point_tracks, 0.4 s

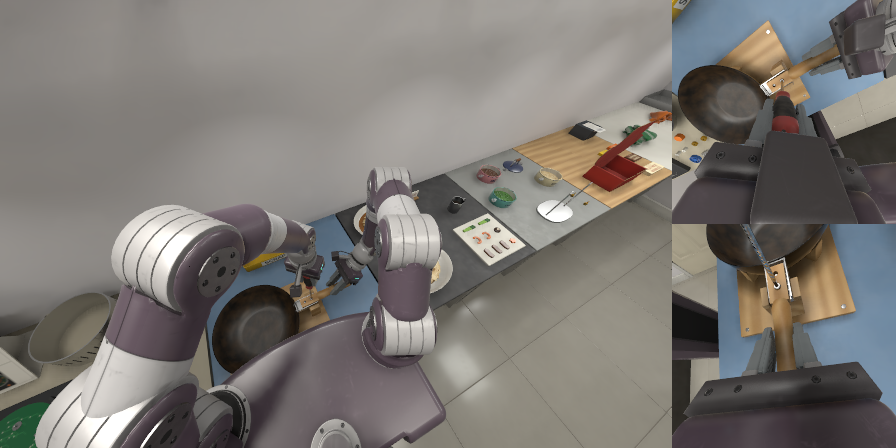R -12 230 810, -58 74 34, -42 -63 66, 27. L -82 164 673, 1 60 80, 96 23 -18, 30. Base. Camera 892, 0 -61 -79
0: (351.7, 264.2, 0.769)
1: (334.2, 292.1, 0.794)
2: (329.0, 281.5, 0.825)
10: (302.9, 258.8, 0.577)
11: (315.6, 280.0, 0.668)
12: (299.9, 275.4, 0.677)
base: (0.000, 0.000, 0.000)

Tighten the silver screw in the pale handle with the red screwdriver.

0: (351.7, 264.0, 0.768)
1: (333.6, 290.8, 0.796)
2: (329.4, 282.4, 0.821)
10: (302.6, 261.9, 0.580)
11: (310.5, 286.3, 0.664)
12: (304.4, 275.2, 0.686)
